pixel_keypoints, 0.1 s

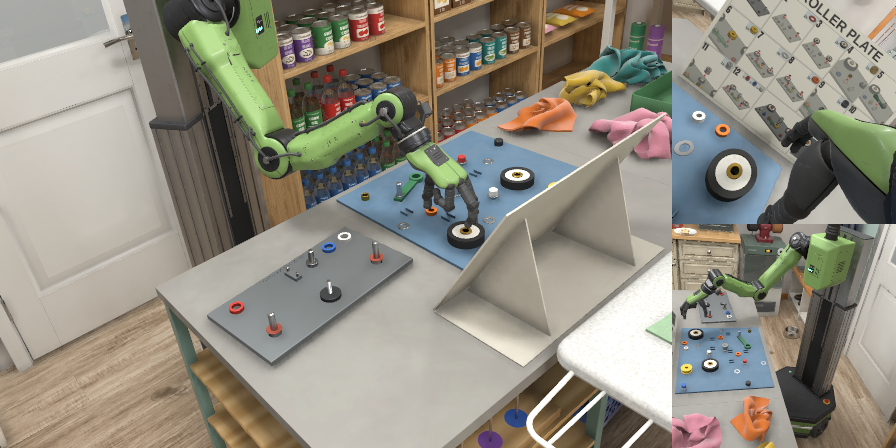R 214 -25 1216, 12 83 54, 69 32 -65, 86, tips 15 -4 124, 23 97 126, 6 97 125, -10 40 66. Base. Camera 760, -12 -83 -54

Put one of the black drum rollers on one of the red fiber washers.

R619398516596469515645493517t500500500m500500500r500500500 B500500500
